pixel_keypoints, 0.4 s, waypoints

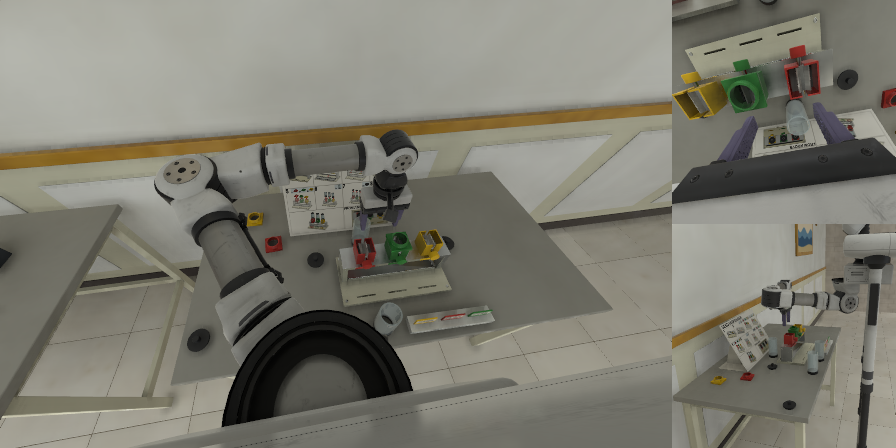R 117 -2 608, 0 61 79, -99 13 -10, 78. Base. Head -8 52. Camera 707, 0 -61 -79

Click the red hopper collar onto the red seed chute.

R487465634505502615473509613 B500500500
